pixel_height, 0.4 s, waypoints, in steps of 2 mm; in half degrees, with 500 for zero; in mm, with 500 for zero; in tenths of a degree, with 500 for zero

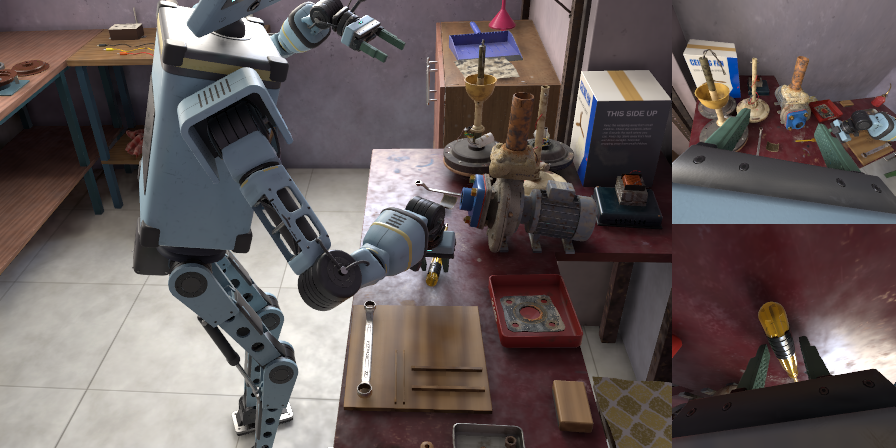R 182 992 1303, 17 93 34, -95 7 29, 42. L 110 593 1706, 79 39 -48, -52 0 -85, 90. Base. Camera 1773, -3 55 83, 100 6 0

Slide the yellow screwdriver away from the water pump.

R434265391501500500476 L390050590499500499500 B500500500
